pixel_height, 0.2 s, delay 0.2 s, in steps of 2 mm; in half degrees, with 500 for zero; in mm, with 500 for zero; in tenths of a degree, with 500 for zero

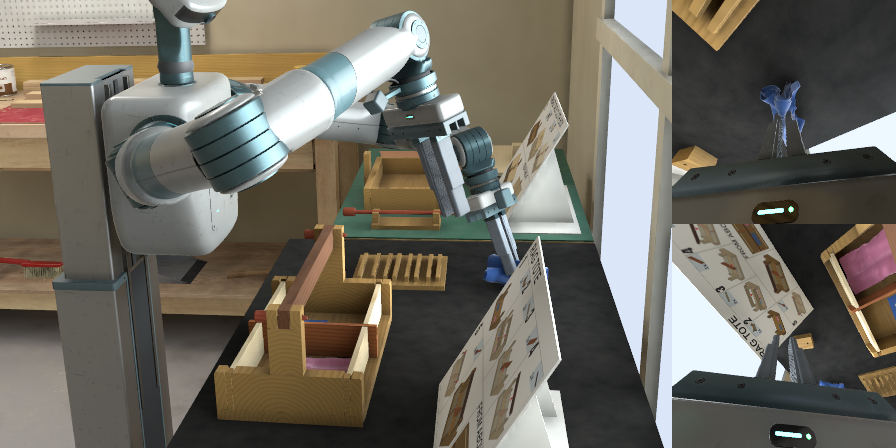R 161 415 1332, 30 95 -5, -56 22 80, 18. L 335 689 1782, 30 92 -24, 62 0 78, 7. Base. Camera 1559, -1 31 95, 100 3 0

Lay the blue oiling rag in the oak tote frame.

R453206572500500500500 L512252451500500500499 B500500500
